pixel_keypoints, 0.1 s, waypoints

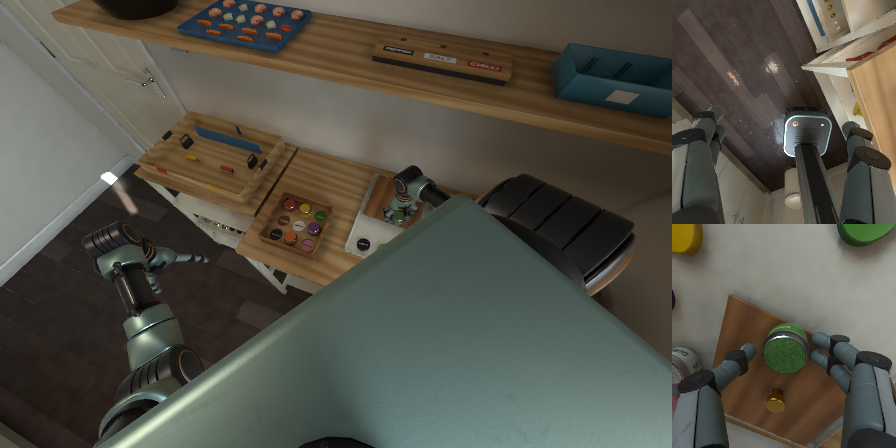R 253 -29 903, 12 46 88, -99 14 7, 61, tips 0 -40 146, 12 38 146, -12 38 147. L -479 150 690, 0 48 88, 82 -51 28, 126, tips 0 75 145, 12 -74 147, -12 -74 147. Base. Camera 1687, 0 -48 -88

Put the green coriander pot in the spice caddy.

R566463504568487504554489502t500512500i500488500m500488500 L317551500368552500320592500 B500500500
